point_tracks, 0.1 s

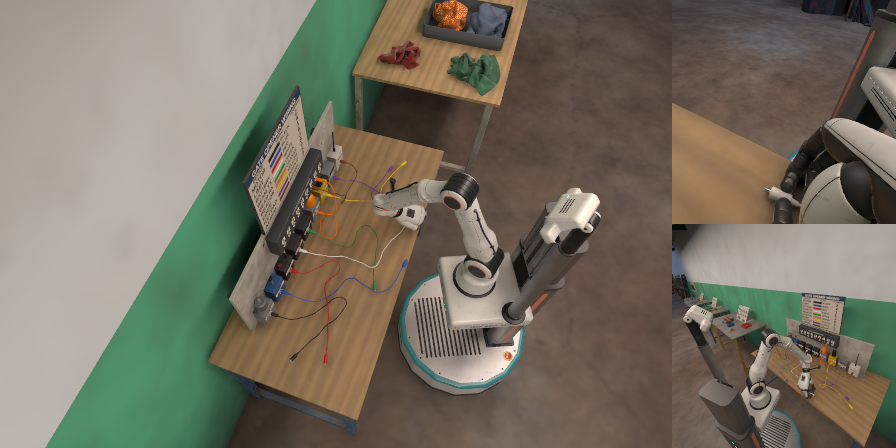R 335 -45 2108, 3 9 100, 97 23 -5, 0, tips 24 52 154, 26 80 156, 9 61 95, -14 58 84, -30 58 76. Base. Camera 1819, -5 -50 -87
0: (412.5, 210.0, 1.988)
1: (406.8, 212.6, 2.108)
2: (411.1, 213.6, 2.107)
3: (0.024, 0.052, 0.154)
4: (0.026, 0.080, 0.156)
5: (0.009, 0.061, 0.095)
6: (-0.014, 0.058, 0.084)
7: (-0.030, 0.058, 0.076)
base: (0.000, 0.000, 0.000)

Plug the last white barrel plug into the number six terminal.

0: (412.4, 209.3, 1.974)
1: (405.8, 211.5, 2.094)
2: (410.2, 212.5, 2.094)
3: (0.025, 0.061, 0.150)
4: (0.027, 0.072, 0.152)
5: (0.009, 0.061, 0.091)
6: (-0.015, 0.059, 0.082)
7: (-0.030, 0.059, 0.073)
